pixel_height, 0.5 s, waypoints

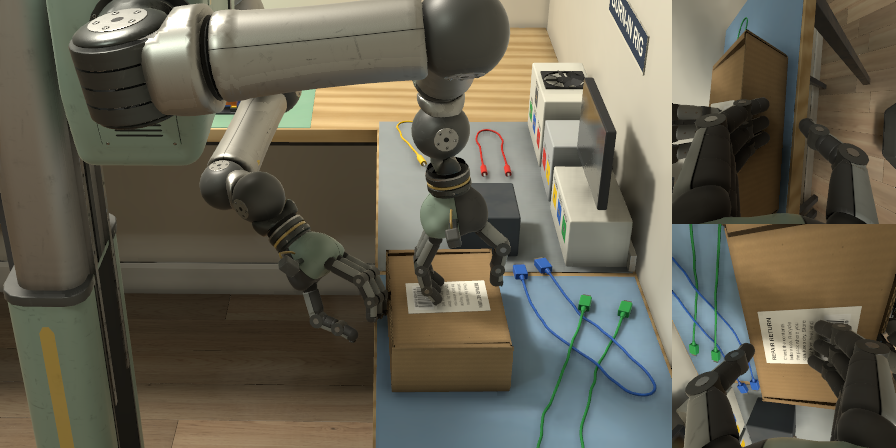R 168 844 1287, 17 98 -5, -98 17 1, 69, tips 0 -44 145, 23 42 147, 0 42 146, -23 36 146. L 22 902 1277, 63 59 -51, -68 74 1, 34, tips 0 27 145, 23 -25 146, 0 -25 147, -23 -24 146. Base. Camera 943, -1 50 86, 100 2 0

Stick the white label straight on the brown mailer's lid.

R439274111499500500500t500500500i500500500m500500500r500517500 L351305051500500500501t500501500i500499500m500500500r500497501 B500500500
